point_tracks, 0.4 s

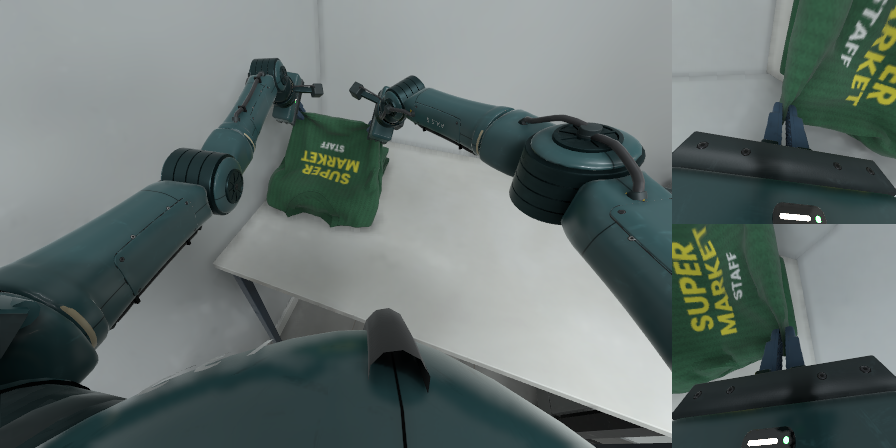R 98 -261 675, -15 -13 98, 24 -97 -8, 7. L -103 -319 724, 18 -6 98, -24 96 10, 7. Base. Head 10 48. Camera 1353, 0 -67 -74
0: (387.2, 112.2, 0.558)
1: (370.0, 130.9, 0.677)
2: (372.5, 121.0, 0.674)
10: (283.7, 94.0, 0.606)
11: (298.4, 117.2, 0.725)
12: (300.5, 107.8, 0.723)
base: (0.000, 0.000, 0.000)
head: (0.175, 0.839)

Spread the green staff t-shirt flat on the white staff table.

0: (387.4, 114.7, 0.569)
1: (370.4, 132.5, 0.688)
2: (372.8, 123.2, 0.685)
10: (285.8, 96.4, 0.617)
11: (299.9, 118.8, 0.736)
12: (302.0, 109.7, 0.734)
